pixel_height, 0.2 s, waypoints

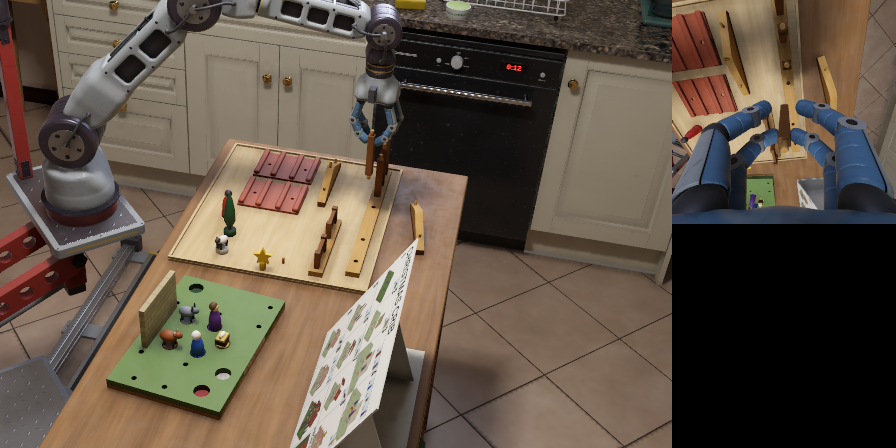R 139 1041 1797, 0 100 0, 95 0 -31, 26, tips 18 -21 147, 18 21 146, -18 13 145, -18 -13 145. Base. Camera 1253, 3 58 81, 100 -5 0

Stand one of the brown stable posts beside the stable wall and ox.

R358126255500522500501t500500499i500500500m500489496r500512495 B500500500
